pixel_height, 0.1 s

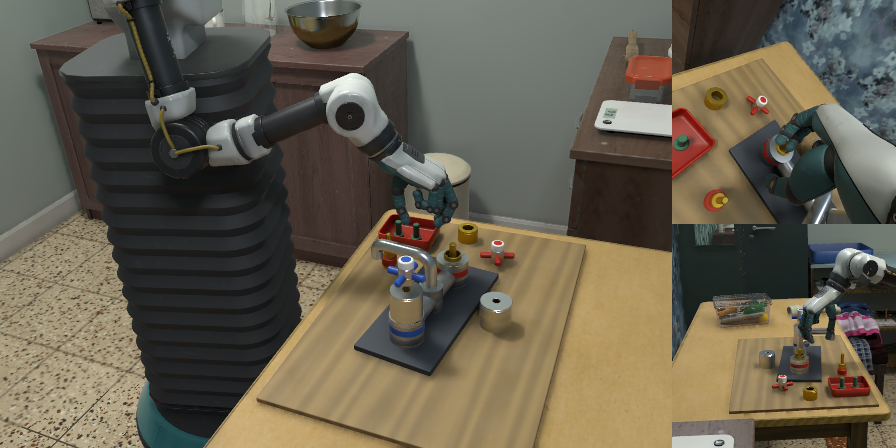R 105 556 971, 0 100 -1, 99 0 -12, 37, tips 15 21 125, 24 73 125, 6 73 126, -10 42 64, -22 40 58. Base. Camera 682, -3 50 87, 100 7 0

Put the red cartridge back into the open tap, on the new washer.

R396213121500495500500t500500500i500500500m500501500r500500501l500500501 B500500500
